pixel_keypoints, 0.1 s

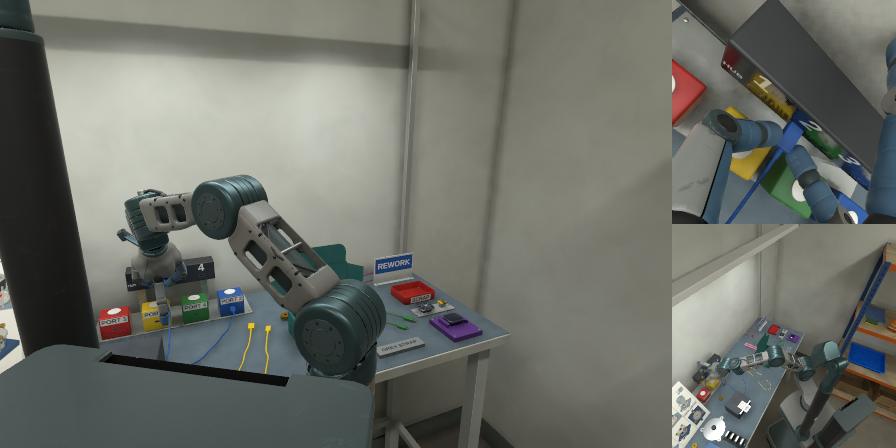R -453 154 1022, -21 62 75, 93 -11 36, 12, tips 0 -15 156, 111 0 148, 0 15 156, -109 0 149. Base. Camera 543, 0 -96 -27

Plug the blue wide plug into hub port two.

R321548498316589495337585501t500490502i512500491m500510501r487500490 B500500500
